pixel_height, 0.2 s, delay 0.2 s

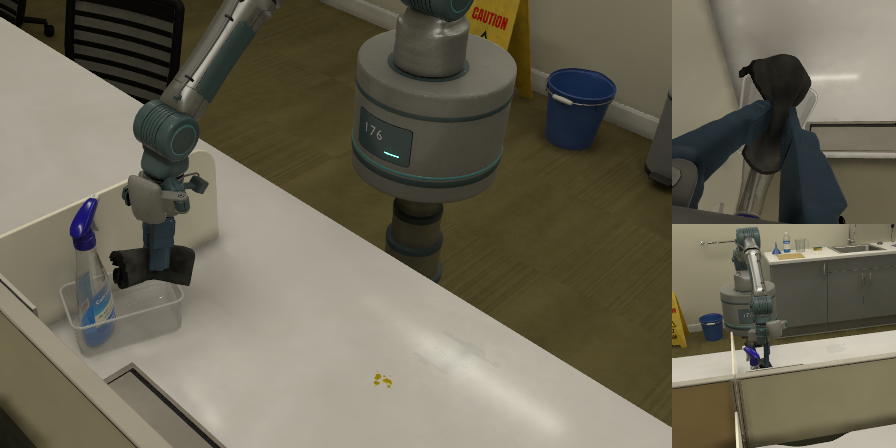R -258 887 1067, -12 99 -6, 46 0 -89, 15. Camera 1022, 3 60 80, 100 -5 0

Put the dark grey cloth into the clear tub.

R157267121500501500485
